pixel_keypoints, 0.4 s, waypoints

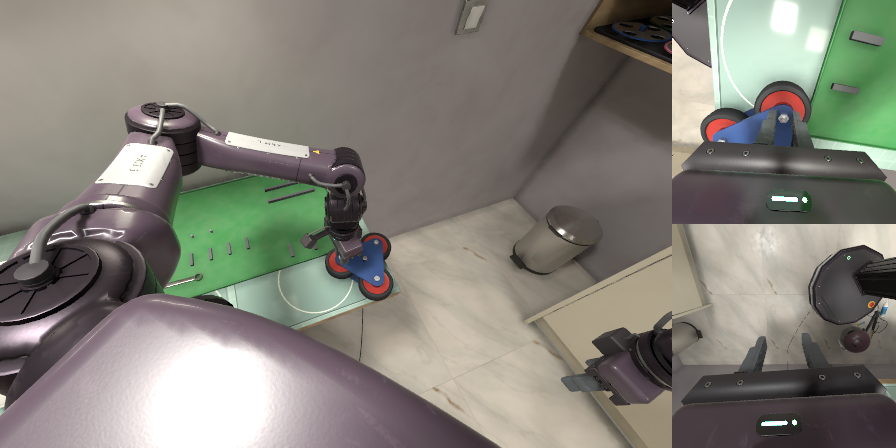R 410 248 437, 0 58 81, -91 34 -25, 50. L 15 84 702, 0 58 81, -44 -73 52, 21. Base. Head 30 54. Camera 1474, 0 -59 -81

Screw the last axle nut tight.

R817704502760707501731739500 L506508499501543489508549510 B500500499 E500500
